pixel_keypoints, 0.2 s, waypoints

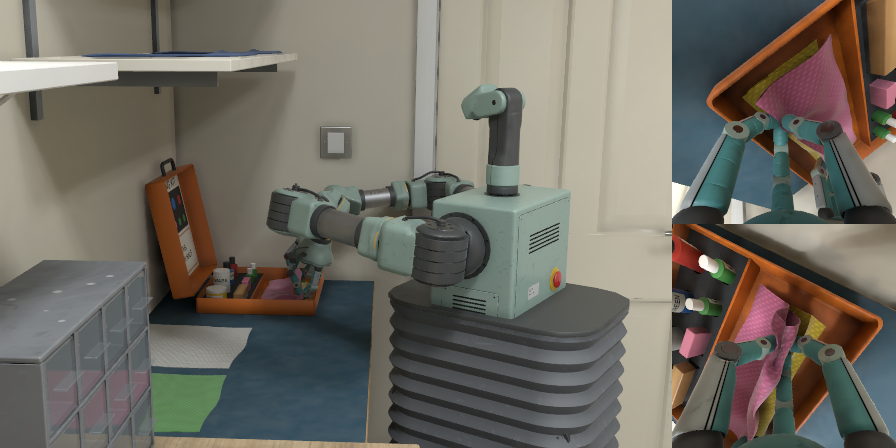R -102 137 2241, -42 81 41, 89 45 4, 8, tips 0 -14 145, 9 6 147, -9 6 147. L -84 166 2090, -29 88 38, -95 -32 0, 4, tips 0 6 145, 8 -8 147, -7 -9 147. Base. Camera 643, 0 -98 -21

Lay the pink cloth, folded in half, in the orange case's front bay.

R480522500455570500468581500t500478506i501500500m499500500 L479536500462597500469599500t500491495i497505498m502505498 B500500500
